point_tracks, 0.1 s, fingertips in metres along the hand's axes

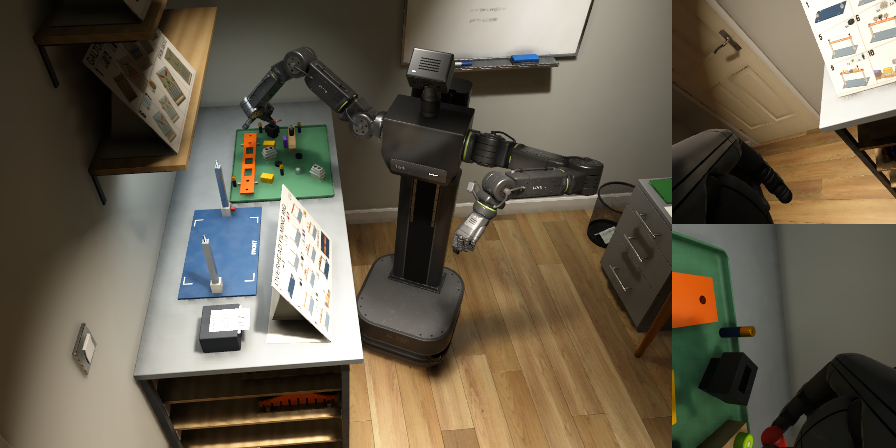R -261 -423 2268, 59 40 70, -37 -64 67, 4, tips 13 28 104, 13 51 106, 6 38 52, -9 35 48, -18 34 43. L 351 66 1535, 2 72 69, 75 -46 47, 14, tips 13 -21 105, 12 -58 105, 6 -36 62, -9 -34 56, -18 -33 50. Base. Camera 1386, -2 -72 -69
0: (251.4, 104.1, 2.184)
1: (272.4, 121.8, 2.260)
2: (270.7, 118.8, 2.276)
3 thumb: (0.013, 0.028, 0.104)
4 index: (0.013, 0.051, 0.106)
5 middle: (0.006, 0.038, 0.052)
6 ring: (-0.009, 0.035, 0.048)
7 little: (-0.018, 0.034, 0.043)
10: (467.3, 215.1, 1.452)
11: (464.8, 243.8, 1.543)
12: (456.9, 249.7, 1.527)
13 thumb: (0.013, -0.021, 0.105)
14 index: (0.012, -0.058, 0.105)
15 middle: (0.006, -0.036, 0.062)
16 ring: (-0.009, -0.034, 0.056)
17 little: (-0.018, -0.033, 0.050)
base: (0.000, 0.000, 0.000)

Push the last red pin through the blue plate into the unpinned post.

0: (250.2, 100.4, 2.172)
1: (271.3, 117.9, 2.249)
2: (269.9, 115.4, 2.263)
3 thumb: (0.014, 0.039, 0.101)
4 index: (0.015, 0.040, 0.102)
5 middle: (0.006, 0.037, 0.053)
6 ring: (-0.008, 0.034, 0.048)
7 little: (-0.017, 0.033, 0.044)
10: (467.3, 215.1, 1.452)
11: (464.7, 243.8, 1.543)
12: (456.8, 249.7, 1.527)
15 middle: (0.006, -0.037, 0.062)
16 ring: (-0.009, -0.033, 0.055)
17 little: (-0.017, -0.033, 0.050)
